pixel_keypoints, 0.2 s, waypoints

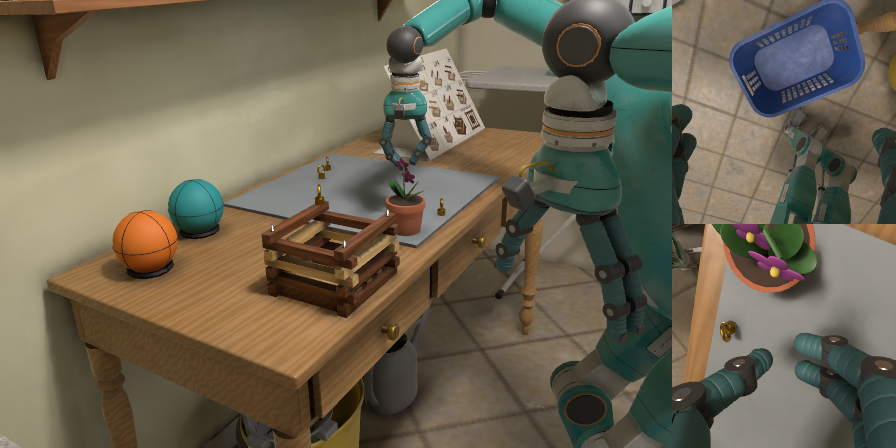R 149 -142 1279, 5 92 39, -98 -4 21, 15, tips 0 -17 145, 12 16 146, -12 15 147. L 220 63 586, 5 92 39, -50 -32 81, 126, tips 0 75 145, 12 -74 147, -12 -74 147. Base. Camera 514, -5 -92 -39

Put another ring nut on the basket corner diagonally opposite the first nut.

R600352515608432516592433512t500500500i500501500m500500500 L734419501668551501785641499 B500500500
